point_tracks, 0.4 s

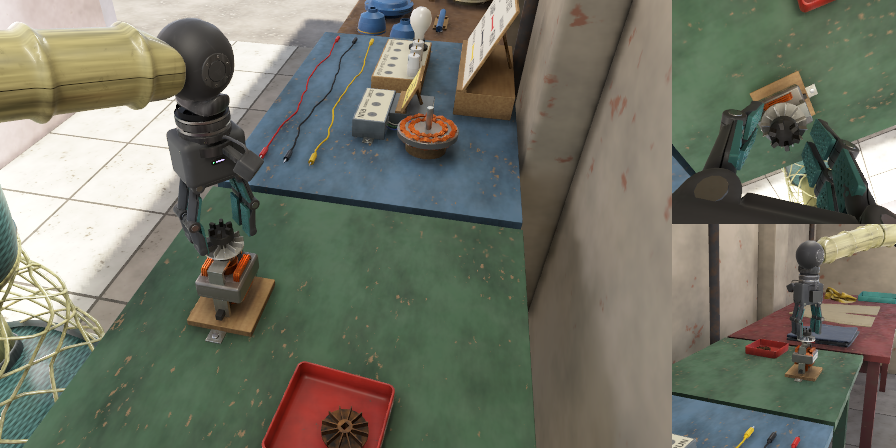R -157 3 723, -1 78 62, -81 35 -46, 58. Camera 1389, 0 -78 -63
0: (206.9, 148.2, 0.649)
1: (244.8, 215.4, 0.741)
2: (192.1, 235.9, 0.705)

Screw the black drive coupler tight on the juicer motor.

0: (206.6, 148.2, 0.648)
1: (225.6, 208.2, 0.753)
2: (211.7, 244.1, 0.692)
